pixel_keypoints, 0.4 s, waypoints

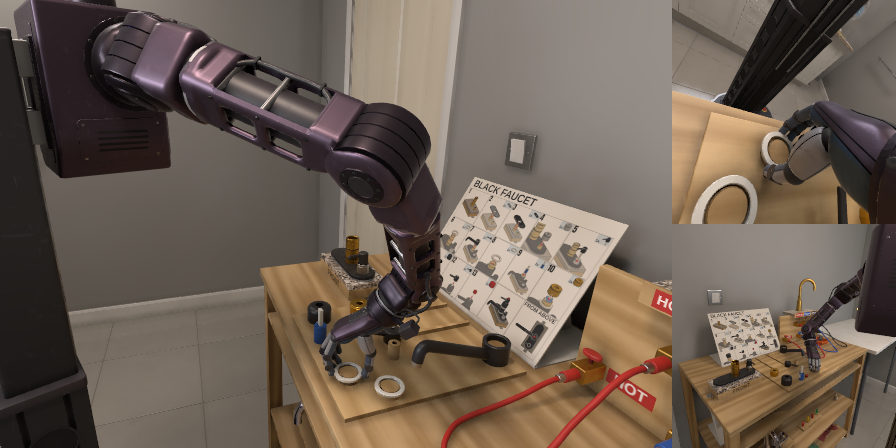R 22 246 686, -3 95 31, -99 -8 15, 42, tips 13 13 105, 18 68 105, 4 67 105, -10 61 102, -23 62 91. Base. Camera 474, 3 -95 -31

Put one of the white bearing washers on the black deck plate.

R516582509526680508499674508t501521496i500486498m500491498r500500500l500500500 B500500500
